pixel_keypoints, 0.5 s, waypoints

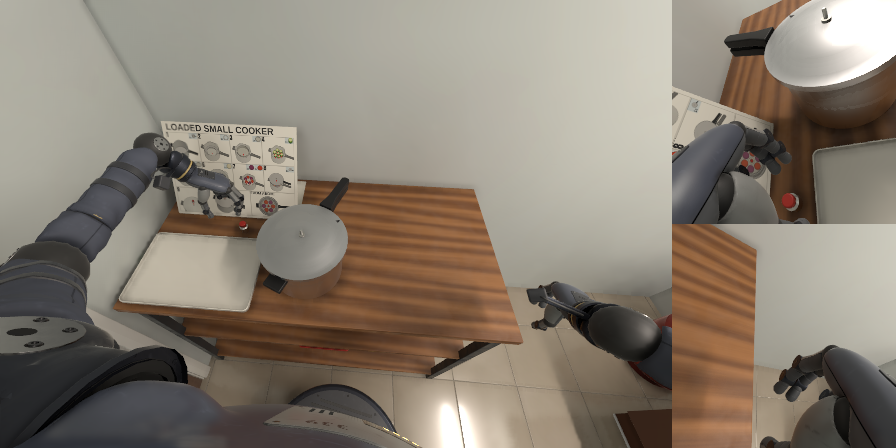R 451 198 595, 0 61 79, 51 -68 53, 42, tips 14 18 124, 24 75 126, 7 76 125, -10 40 66, -21 39 59. L -315 -34 749, -5 73 68, -95 19 -26, 54, tips 15 -13 125, 23 -84 126, 6 -80 125, -10 -40 66, -21 -39 59. Base. Camera 725, 0 -61 -80

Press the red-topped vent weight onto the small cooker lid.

R738597500698647503701615497t500500500i500500500m500499500r500500500l500500500 L389443594392489604410480596t500488499i500512499m500509499r500501499l500500500
